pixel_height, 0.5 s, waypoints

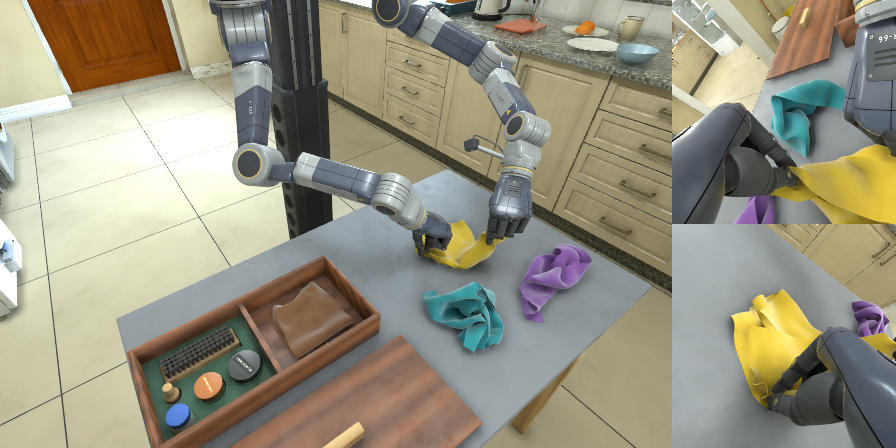R 199 638 652, 1 100 1, 93 -2 37, 0, tips 14 37 126, 17 50 125, 6 44 67, -10 40 60, -21 40 54. L 318 557 594, -6 99 -13, 38 14 91, 0, tips 12 -39 126, 17 -48 125, 7 -45 63, -10 -43 56, -22 -42 51. Base. Camera 654, -2 65 76, 100 3 0

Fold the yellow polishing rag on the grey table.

R425244026500500500500t502525491i503483492m500501496r500501497l500501497 L492236102500500500501t505475491i504519491m500500500r500500500l500500500 B500500500
